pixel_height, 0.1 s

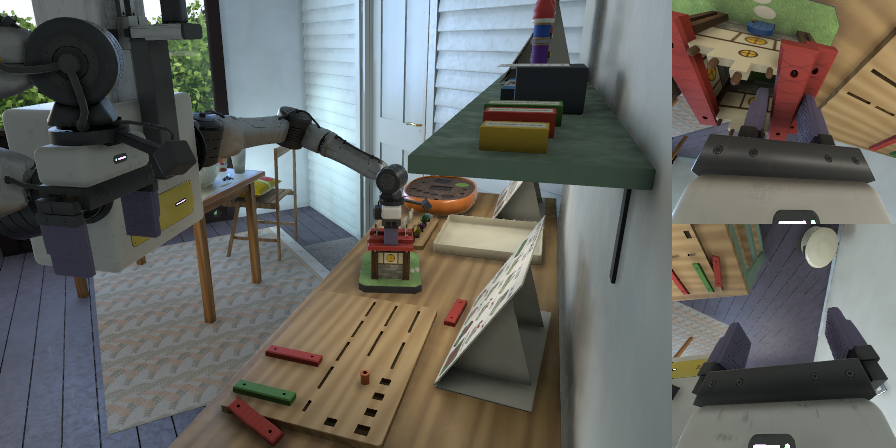R -229 189 488, 0 100 0, -27 0 -96, 94. L 147 547 1407, 0 100 0, -11 0 -99, 38. Base. Camera 690, -1 34 94, 100 2 0

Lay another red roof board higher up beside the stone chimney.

L390235146500500500500 B500500500
